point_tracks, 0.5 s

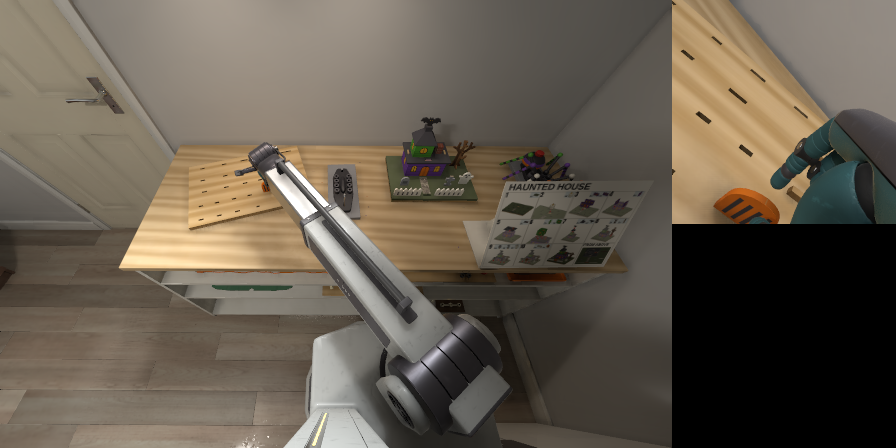R -258 -170 957, -1 54 84, -30 -80 51, 7, tips 21 26 122, 21 68 123, 5 29 74, -8 26 70, -18 29 63. Base. Head 0 57. Camera 799, 0 -54 -84
0: (258.9, 153.6, 0.856)
1: (267.2, 180.6, 0.950)
2: (266.1, 175.5, 0.964)
3: (0.021, 0.026, 0.122)
4: (0.021, 0.068, 0.123)
5: (0.005, 0.029, 0.074)
6: (-0.008, 0.026, 0.070)
7: (-0.018, 0.029, 0.063)
base: (0.000, 0.000, 0.000)
head: (0.000, 1.000)

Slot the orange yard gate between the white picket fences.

0: (260.0, 157.4, 0.870)
1: (268.1, 183.7, 0.964)
2: (266.9, 178.6, 0.978)
3: (0.022, 0.027, 0.122)
6: (-0.008, 0.026, 0.068)
7: (-0.016, 0.029, 0.065)
